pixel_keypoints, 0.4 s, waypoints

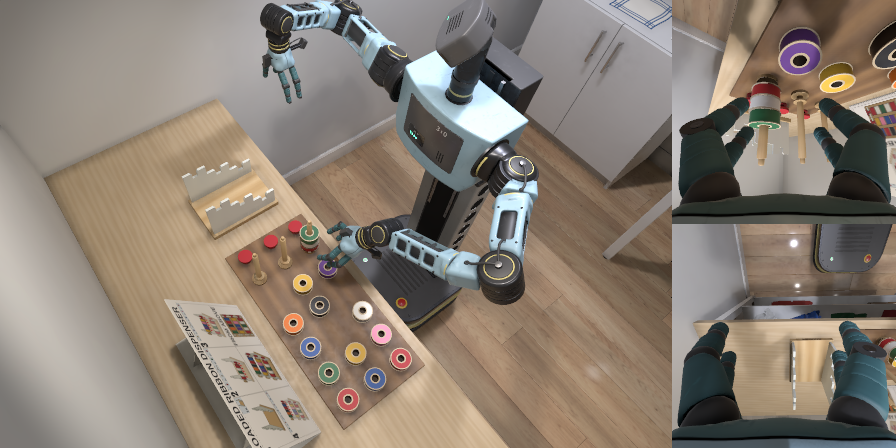R -164 -425 1469, -4 52 86, 59 70 -40, 112, tips 19 -66 131, 19 66 131, -19 66 131, -19 -66 131. L -15 66 1378, -64 21 74, -31 81 -50, 72, tips 19 44 131, 19 -44 131, -19 -44 131, -19 44 131. Base. Camera 1333, 4 -52 -86

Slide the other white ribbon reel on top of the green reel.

R443241500434271500457309500 L554606479521640476525597475t500500500i500500500m500500500r500500500 B500500500
